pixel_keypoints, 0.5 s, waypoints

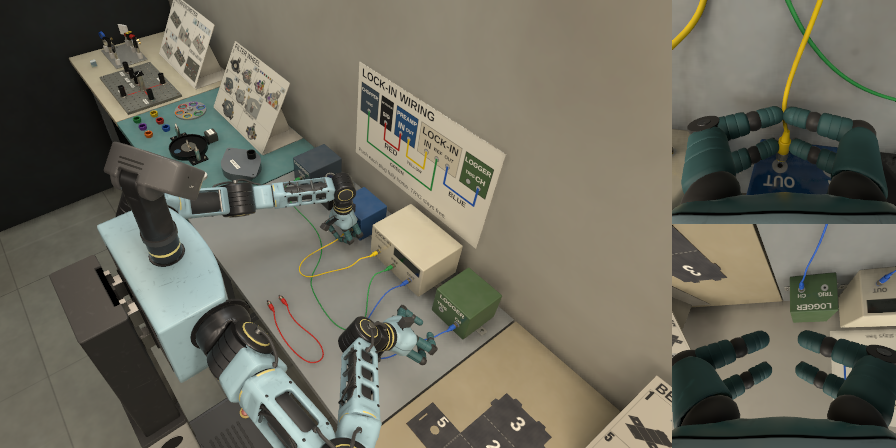R 206 257 1143, 72 11 69, -48 -63 61, 24, tips 19 -20 109, 19 20 109, -19 19 109, -19 -20 109. L 23 46 1583, 1 69 72, -70 -51 50, 0, tips 19 7 109, 19 -8 109, -19 -12 109, -19 13 109. Base. Camera 1194, 0 -70 -72

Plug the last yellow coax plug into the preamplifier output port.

R554665500593675498580649502t500500500i500500500m500501500r500500500 L507480501505516501509521502t500498498i500505497m500503498r500496498 B500500500
